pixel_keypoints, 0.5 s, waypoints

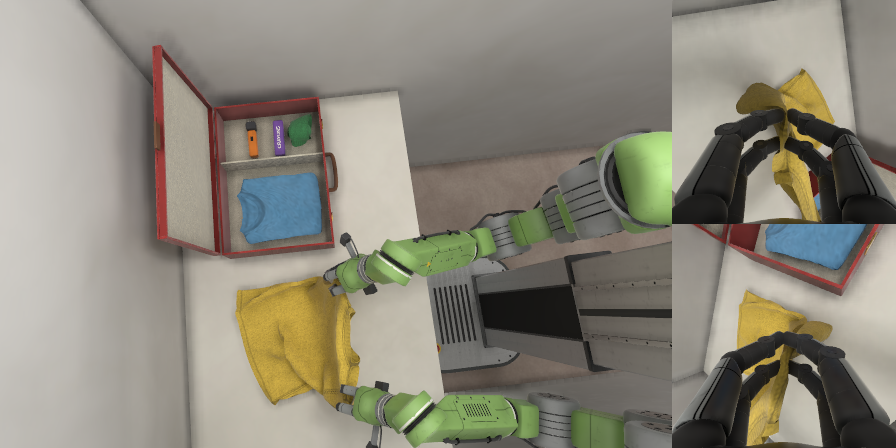R -2 131 1038, -47 23 85, 75 -41 52, 0, tips 19 -5 147, 18 5 147, -18 5 145, -18 -7 145. L 30 396 975, -46 21 86, -86 -34 -38, 0, tips 18 9 145, 18 -7 144, -18 -8 144, -18 6 144. Base. Camera 1257, -1 -19 -98

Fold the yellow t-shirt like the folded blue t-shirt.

R530568524504581525509574524t500524486i500465476m500472481r500530482 L548763515518750517524754514t500482490i500524485m500526485r500475485 B500500500
